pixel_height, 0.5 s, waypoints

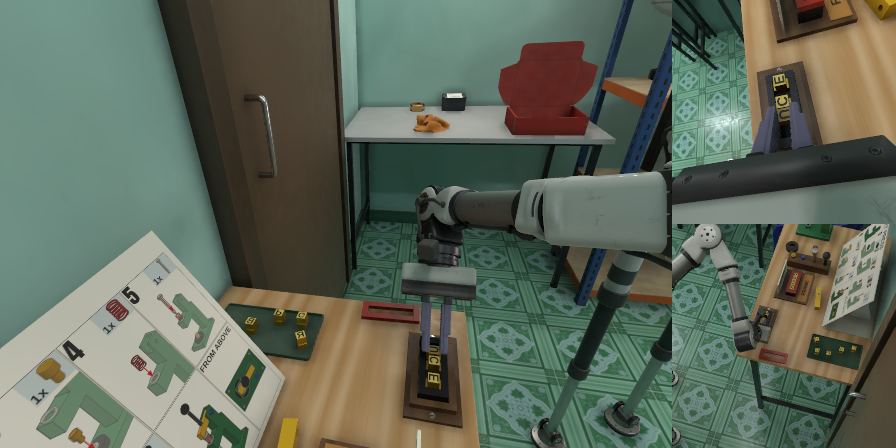R 125 444 382, -16 70 -70, -97 0 23, 15. Base. Camera 491, -3 50 87, 100 6 0

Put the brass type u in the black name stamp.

R433350041500500500485 B500500500
